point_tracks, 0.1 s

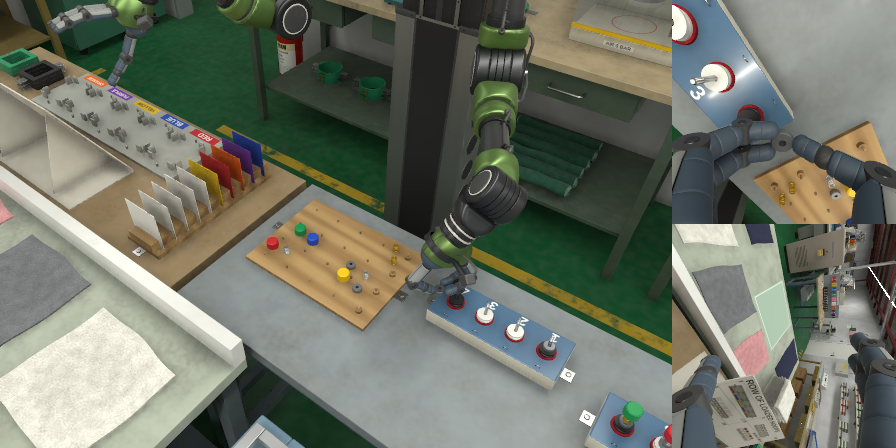R -474 -326 1064, -70 71 -9, -36 -46 -81, 126, tips 0 -75 146, 12 74 147, -12 74 147. L 193 127 1046, 1 72 69, -97 18 -18, 12, tips 0 16 129, 12 -13 130, -12 -14 131. Base. Camera 897, -1 -72 -69
0: (133.1, 9.9, 1.075)
1: (113.1, 77.8, 1.124)
2: (57.9, 23.5, 1.005)
3: (0.000, -0.075, 0.146)
4: (0.012, 0.074, 0.147)
5: (-0.012, 0.074, 0.147)
10: (446.1, 246.5, 0.963)
11: (429.6, 292.4, 1.043)
12: (445.8, 288.9, 1.049)
13: (0.000, 0.016, 0.129)
14: (0.012, -0.013, 0.130)
15: (-0.012, -0.014, 0.131)
base: (0.000, 0.000, 0.000)

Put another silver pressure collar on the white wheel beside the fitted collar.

0: (133.1, 10.0, 1.075)
1: (113.1, 77.9, 1.123)
2: (57.9, 23.6, 1.004)
10: (486.3, 255.3, 0.937)
11: (468.0, 302.2, 1.017)
12: (482.1, 297.6, 1.024)
13: (0.000, 0.014, 0.128)
14: (0.012, -0.012, 0.131)
15: (-0.012, -0.013, 0.130)
